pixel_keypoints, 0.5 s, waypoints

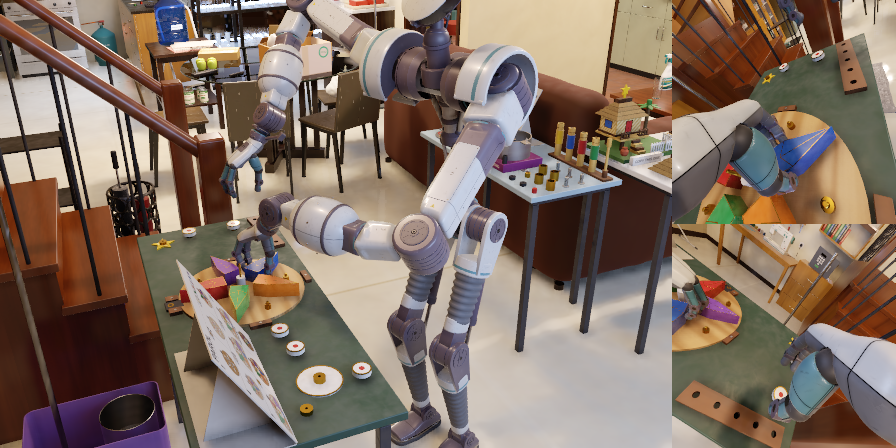R -304 -115 2234, 4 90 43, -89 23 -40, 66, tips 21 15 154, 30 101 155, 6 101 154. L -235 127 1996, 4 90 43, 84 21 -51, 52, tips 22 -20 153, 30 -92 155, 6 -92 155. Camera 1819, -3 -90 -43

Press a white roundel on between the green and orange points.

R405396500422442501396451499t500499500i500500500 L416494492431553491409544494t500506500i500491500m500491500
